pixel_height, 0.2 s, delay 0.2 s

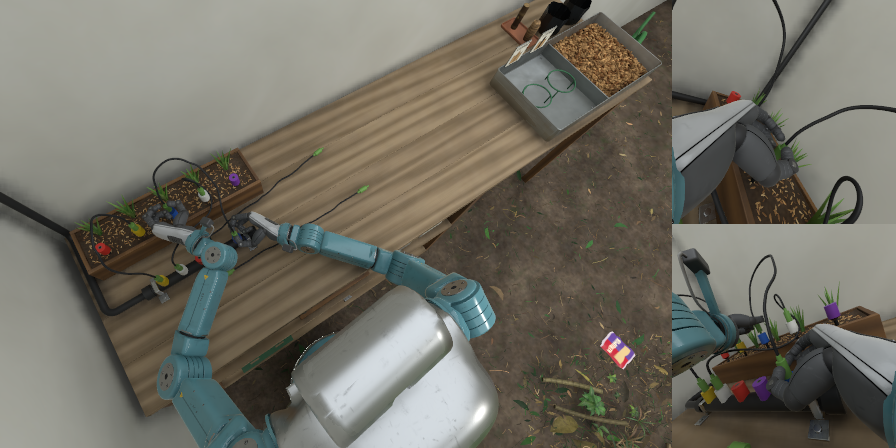R -227 983 337, -87 28 -40, -47 -24 85, 0, tips 24 37 104, 19 58 106, 6 45 63. L -388 896 399, -32 17 93, 95 1 32, 4, tips 18 -35 107, 18 -64 108, 7 -44 74. Base. Camera 1047, 6 93 36, 100 -7 0

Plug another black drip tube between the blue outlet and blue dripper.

R231238051499500498500t497520488i505479486m500499500 L164201150500500500497t500497500i500500500m500500500 B500500500
